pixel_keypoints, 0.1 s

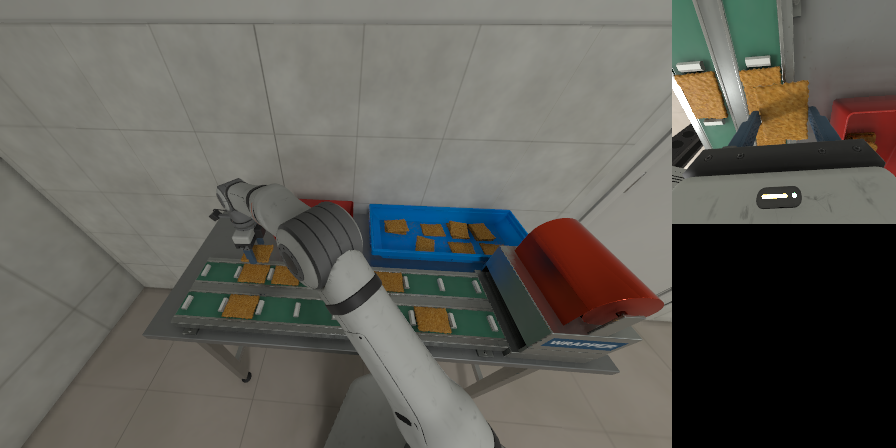R -258 87 732, 1 73 68, 5 -68 73, 69. Base. Head 29 44. Camera 686, 0 -72 -69

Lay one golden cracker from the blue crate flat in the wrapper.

R390503490398559496408529487 B500500500
